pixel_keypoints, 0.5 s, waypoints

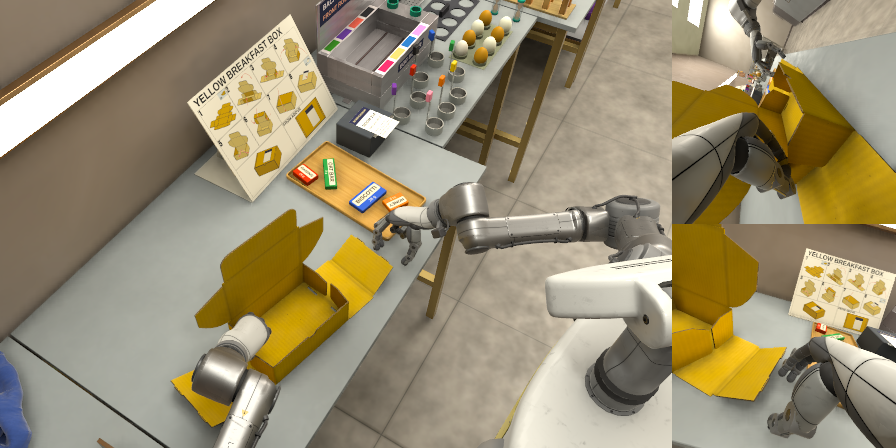R 130 64 1387, -24 78 58, -76 -52 38, 55, tips 13 15 134, 25 86 135, 7 87 135, -11 43 72. L -191 245 1236, -35 25 90, -61 67 -42, 0, tips 19 -43 121, 20 -57 123, 7 -49 67, -11 -47 60. Base. Camera 1969, 0 -62 -78

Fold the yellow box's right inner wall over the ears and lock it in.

R565484491556560484530537475t500500500i500500500m500499500r500499499 L420670504404683504410672504t503481492i503520488m500500500r500500500 B500500500
